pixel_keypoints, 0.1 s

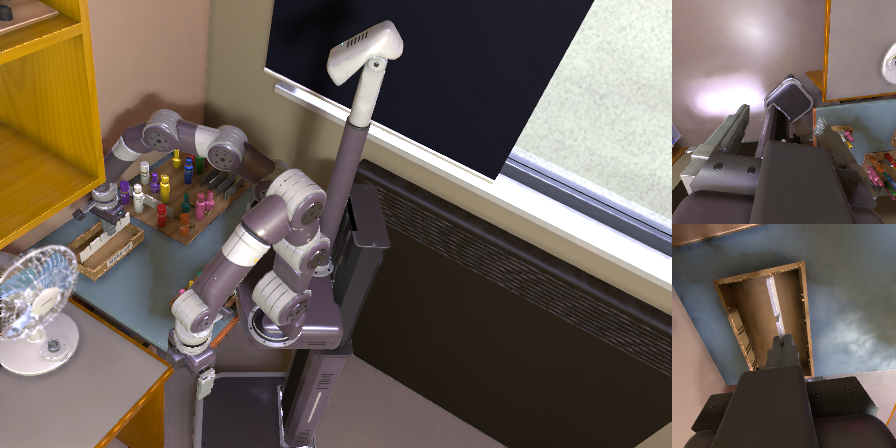R -697 18 1691, -20 66 72, 87 46 -17, 3. L -306 312 1147, -23 70 68, -67 -62 41, 94. Base. Camera 1426, 21 -69 -69

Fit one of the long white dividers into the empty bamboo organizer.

R273470505275507505278510506 L356674500 B500500500
